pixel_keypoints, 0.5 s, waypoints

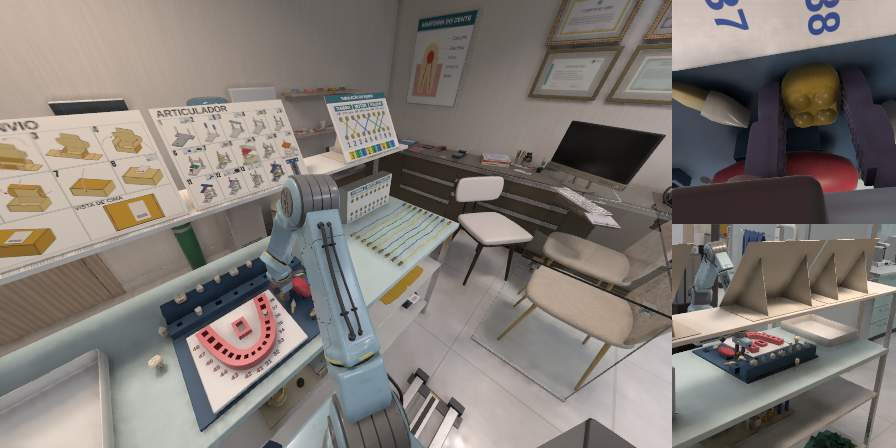R -180 263 811, 3 82 57, -70 -39 60, 30. Base. Camera 696, 0 -83 -56

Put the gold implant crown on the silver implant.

R442571481449609492446603472
